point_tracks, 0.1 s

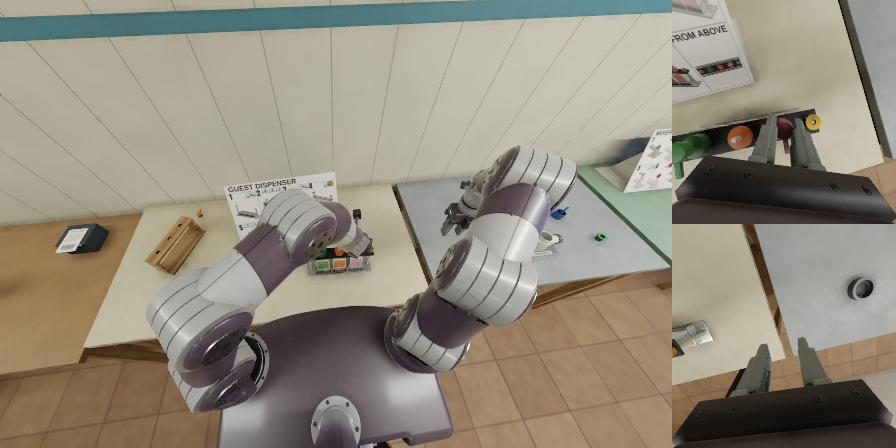R 392 23 761, 0 57 82, 100 -2 2, 38. L 76 72 796, 13 12 98, 96 22 -16, 22. Base. Camera 1709, 0 -57 -82
0: (467.6, 207.8, 0.663)
1: (441.8, 230.0, 0.761)
2: (458.7, 229.6, 0.762)
10: (354.8, 241.9, 0.678)
11: (362.1, 244.7, 0.793)
12: (350.6, 241.9, 0.799)
base: (0.000, 0.000, 0.000)

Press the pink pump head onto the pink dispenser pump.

0: (467.5, 207.5, 0.664)
1: (441.7, 229.8, 0.762)
2: (458.6, 229.4, 0.763)
10: (355.0, 241.2, 0.677)
11: (359.2, 243.7, 0.793)
12: (353.6, 242.3, 0.797)
